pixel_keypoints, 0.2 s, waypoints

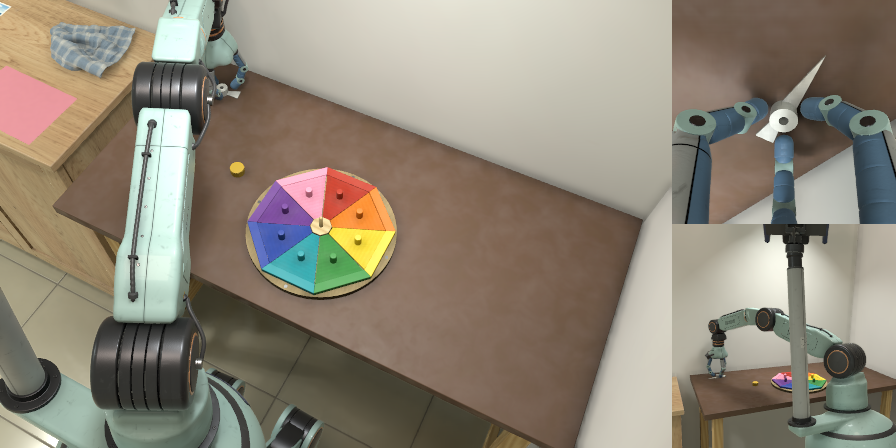R -247 -299 1383, 1 53 85, 23 -83 52, 33, tips 0 -24 147, 22 12 147, -22 13 147. Base. Camera 1025, 0 -54 -84

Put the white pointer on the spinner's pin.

R377231502383306504390284500t500506500i495497500m504498500 B500500500
